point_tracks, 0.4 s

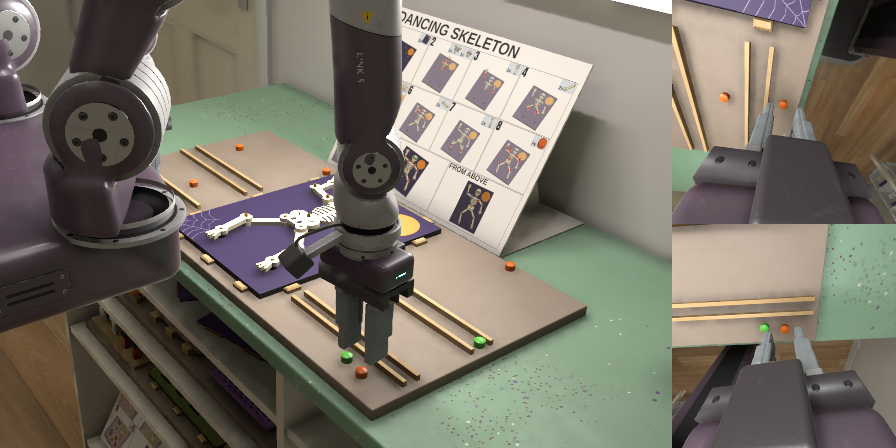R 30 131 949, -2 89 46, 70 34 -63, 30. L -304 -76 1336, -3 89 45, -80 25 -54, 30. Base. Camera 610, 2 -89 -46
0: (365.5, 246.5, 0.893)
1: (345.9, 332.0, 0.964)
2: (378.4, 351.2, 0.933)
10: (133.3, 100.4, 1.281)
11: (124.5, 177.7, 1.322)
12: (154.1, 170.6, 1.349)
base: (0.000, 0.000, 0.000)

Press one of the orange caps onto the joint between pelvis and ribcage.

0: (365.5, 246.5, 0.894)
1: (345.7, 331.9, 0.964)
2: (378.3, 351.1, 0.933)
10: (135.3, 117.6, 1.294)
11: (128.9, 192.9, 1.337)
12: (153.5, 186.8, 1.360)
